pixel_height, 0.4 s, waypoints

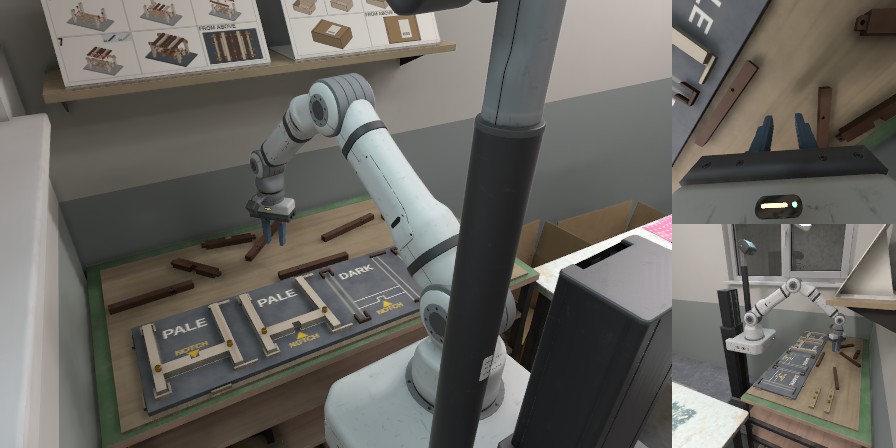R -173 676 1053, 0 100 0, -95 1 31, 30. Base. Camera 751, -1 51 86, 100 1 0

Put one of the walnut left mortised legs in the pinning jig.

R262228058501500500500 B500500500
